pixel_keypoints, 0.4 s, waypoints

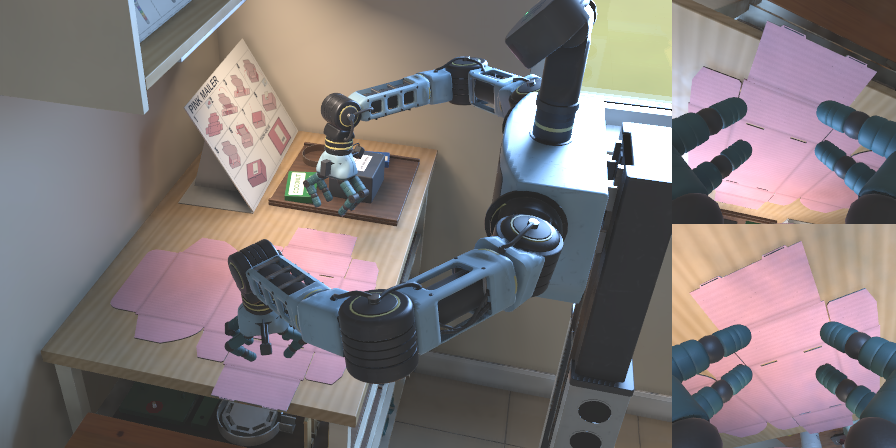R -3 -34 1717, -6 91 41, 81 29 -51, 45, tips 19 -29 114, 19 32 117, -19 33 117, -19 -33 118. L -117 218 1356, 3 70 72, -99 11 -7, 45, tips 19 29 114, 19 -33 117, -19 -33 117, -19 32 117. Base. Camera 1062, 1 -82 -58

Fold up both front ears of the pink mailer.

R509410494500482494512493493t500509495i500493491m500490491r500513491 L442623507435692505460676511t500494495i500512492m500512492r500488491 B500500500
